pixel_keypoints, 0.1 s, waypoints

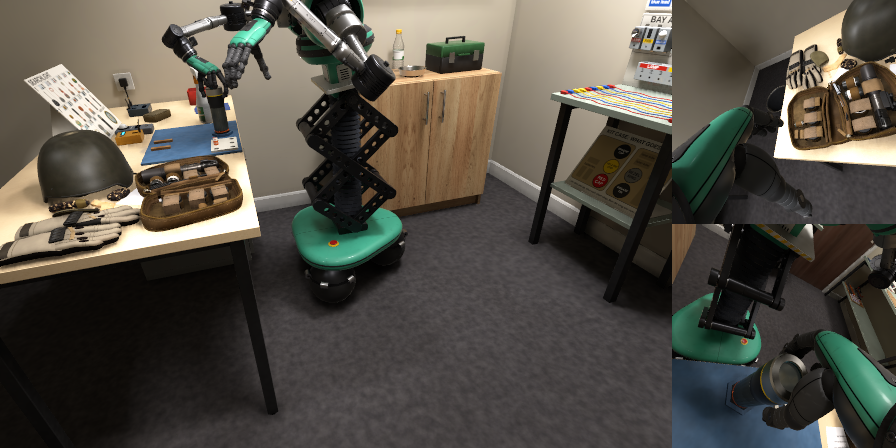R -448 -478 1435, 4 86 51, 98 5 -17, 66, tips 15 6 124, 24 87 125, 6 87 125, -10 40 66, -22 39 60. L -221 -368 989, 5 87 50, 69 -39 61, 96, tips 15 12 123, 21 -106 124, 4 -106 125, -12 -107 122, -28 -104 102. Base. Camera 1207, -5 -86 -51

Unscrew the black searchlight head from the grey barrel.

R371253500375302515380307485t500500500i500499500m500499500r500500500l501500499 L404204500431277500393288500 B500500500
